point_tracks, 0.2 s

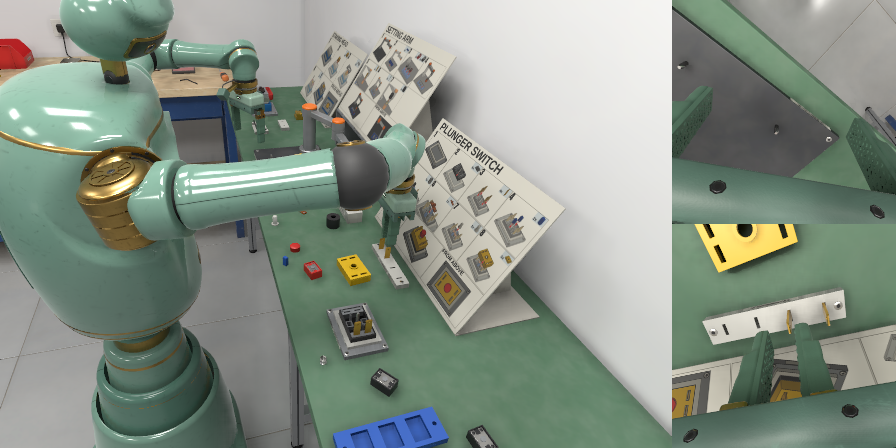R 116 26 974, -5 83 55, -28 -54 79, 19. L -254 -269 1298, -3 83 56, -69 -43 59, 110. Base. Camera 1537, 4 -83 -56
0: (394.9, 186.7, 0.908)
1: (391.4, 239.9, 0.958)
2: (384.7, 229.9, 0.990)
10: (244.6, 90.1, 1.231)
11: (235.6, 124.4, 1.337)
12: (261.0, 137.9, 1.260)
base: (0.000, 0.000, 0.000)

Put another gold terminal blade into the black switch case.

0: (395.2, 189.5, 0.918)
1: (392.0, 241.9, 0.969)
2: (385.3, 231.8, 1.000)
10: (244.5, 90.1, 1.230)
11: (235.6, 124.4, 1.336)
12: (261.0, 137.9, 1.259)
